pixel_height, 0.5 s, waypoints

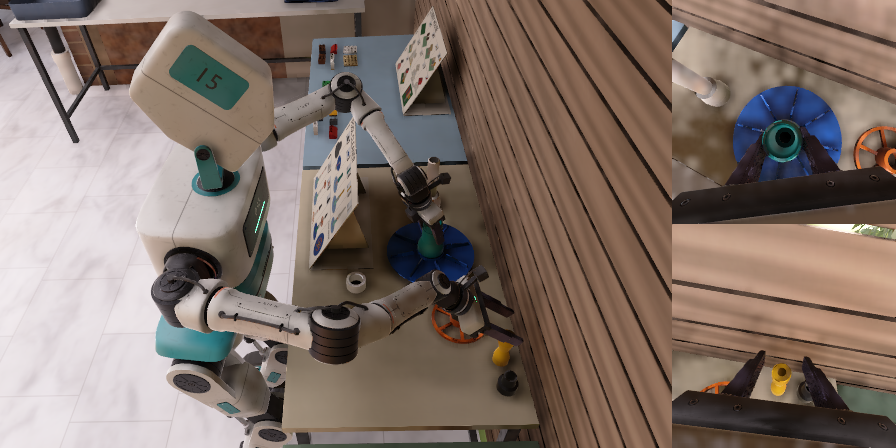R 359 1062 707, 77 64 3, 3 0 -100, 68. L 226 1116 1068, 29 94 18, 53 0 -85, 57. Base. Camera 1212, -3 71 71, 100 5 0

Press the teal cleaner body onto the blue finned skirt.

R511325149500500500500 L430235083500500502490 B500500500
